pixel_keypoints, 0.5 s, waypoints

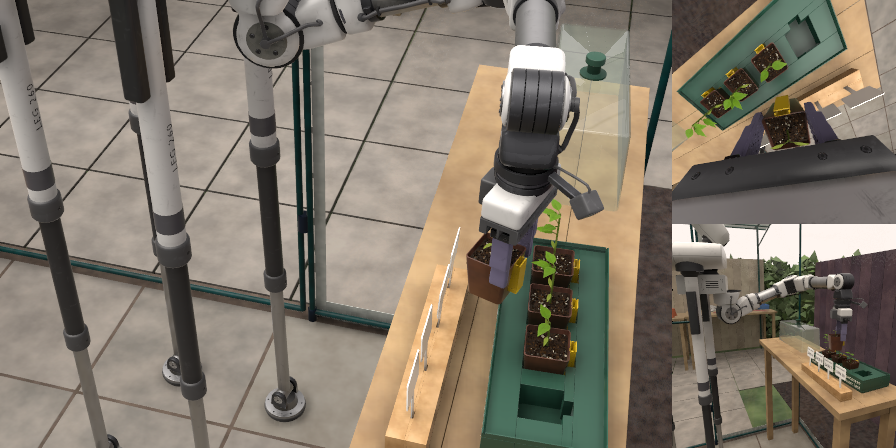R 210 44 1157, 0 77 63, -55 53 -64, 56. Base. Camera 958, 0 -78 -63

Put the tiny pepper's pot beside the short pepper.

R723557453712643458705707453 B500500500
